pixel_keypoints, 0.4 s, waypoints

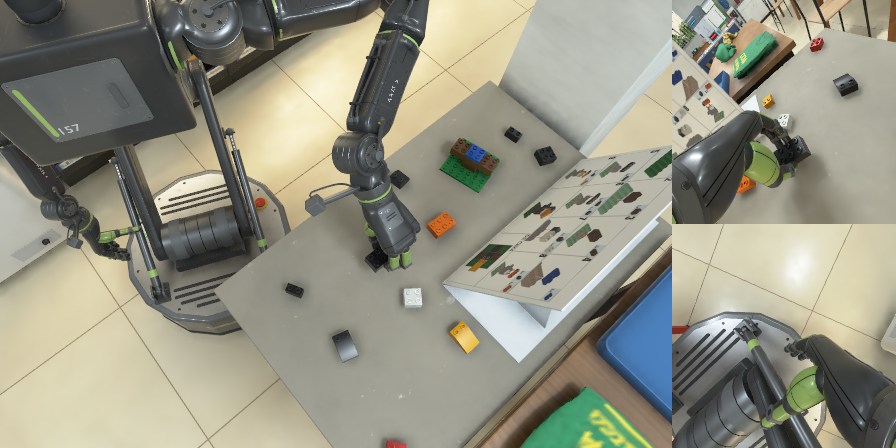R -578 55 1345, 76 6 65, -49 70 51, 96, tips 15 -12 123, 21 106 124, 4 106 125, -13 107 122, -28 104 102. L 89 54 884, 1 41 91, -61 -72 33, 26, tips 15 -26 124, 24 -67 125, 6 -67 126, -9 -41 57, -21 -41 52. Base. Camera 1624, -2 -40 -92

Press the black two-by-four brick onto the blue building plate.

R250525500t500500500i500500500r500500500 L557487475546521475557539481t502479493i499510497m500512496r499499499l500499498 B500500500
